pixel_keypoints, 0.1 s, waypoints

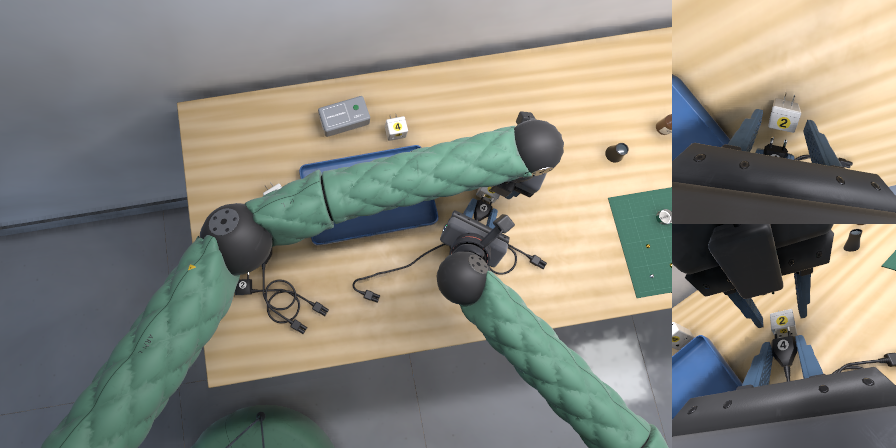R 286 -26 1017, 36 -56 75, 89 45 -9, 33. L 314 -77 1030, 0 21 98, 89 45 -10, 58. Camera 1042, 0 -21 -98

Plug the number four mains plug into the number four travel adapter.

R631521481632461482650475483 L675398481673443483635416483
